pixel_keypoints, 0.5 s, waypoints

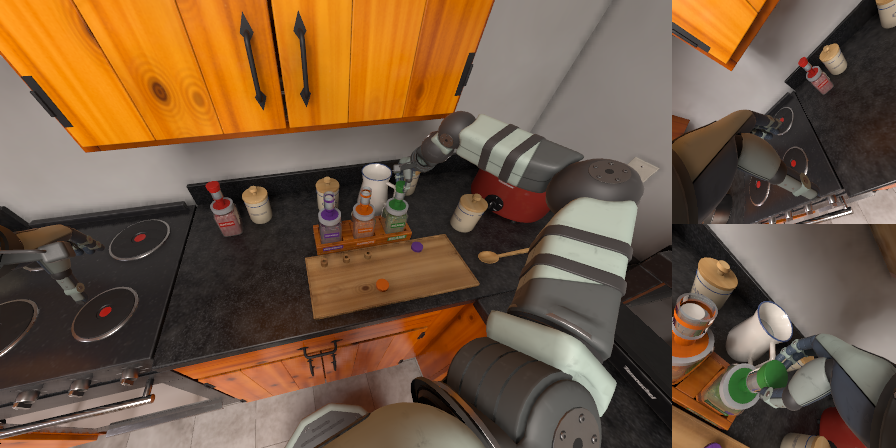R 205 -124 721, 0 68 73, -11 -73 67, 37, tips 13 13 104, 20 62 105, 5 62 105, -8 35 47. L -389 72 367, 0 68 73, 43 66 -62, 81, tips 13 10 103, 18 -89 104, 3 -89 105, -11 -90 102. Base. Camera 668, 0 -68 -73

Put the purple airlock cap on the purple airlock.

R574386500569448495562430504t500497500i500504500m500504500r500499505 L176487501245608500260533500 B500500500
